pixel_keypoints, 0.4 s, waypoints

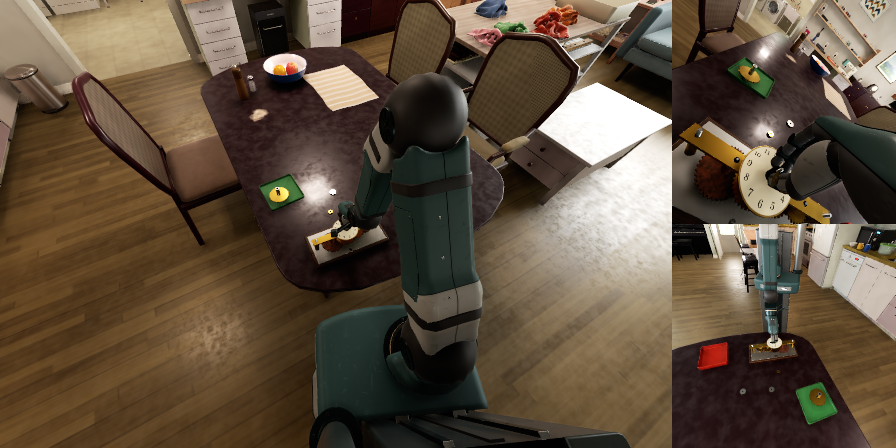R 34 4 884, 0 55 84, -27 -80 53, 6, tips 15 36 124, 24 58 125, 7 57 125. Base. Camera 863, 0 -54 -84

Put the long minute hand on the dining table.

R510463482510499487509494481t502517494i498492497m500493497 B500500500
